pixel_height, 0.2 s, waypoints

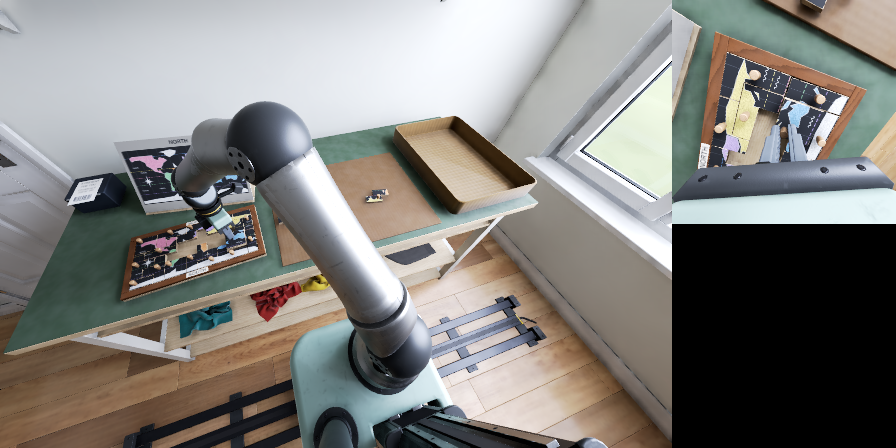R -340 584 396, 0 100 0, 72 0 -70, 11. Base. Camera 631, 0 80 59, 100 0 0

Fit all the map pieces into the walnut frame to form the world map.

R227232047500500500489 B500500500
